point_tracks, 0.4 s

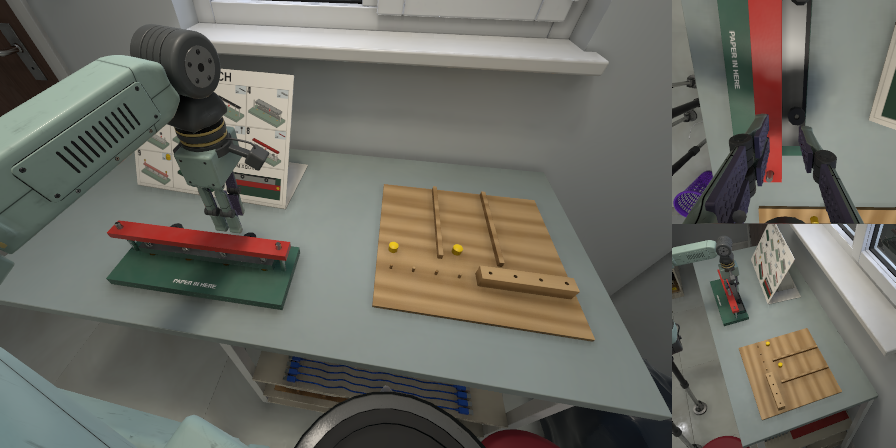R -182 -17 513, 0 68 73, 16 -72 68, 31. Base. Camera 505, 0 -69 -73
0: (210.3, 155.1, 0.426)
1: (225.3, 223.9, 0.496)
2: (236.8, 203.7, 0.530)
base: (0.000, 0.000, 0.000)

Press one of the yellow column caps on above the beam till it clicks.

0: (279.5, 148.6, 0.428)
1: (285.0, 218.0, 0.499)
2: (292.6, 198.3, 0.533)
